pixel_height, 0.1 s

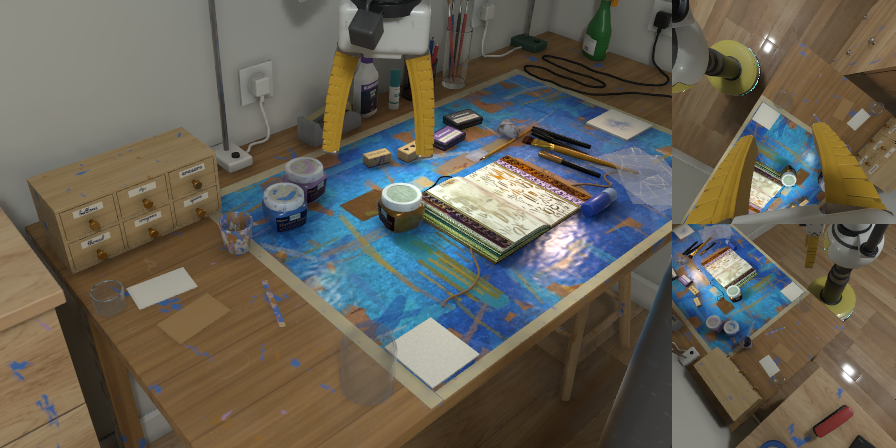R 49 373 648, 0 100 2, -100 0 8, 80. Camera 745, 0 59 81, 100 -1 0

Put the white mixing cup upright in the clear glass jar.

R350153343504499500499
